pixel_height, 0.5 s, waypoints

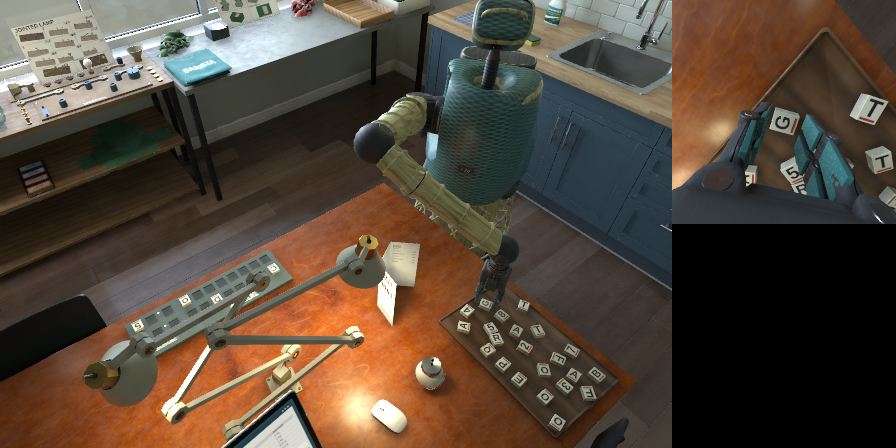R 451 1249 900, 0 100 0, 87 0 -50, 43. Base. Camera 1301, -2 71 71, 100 3 0

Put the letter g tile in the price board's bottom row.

R486300035500498500501 B500500500
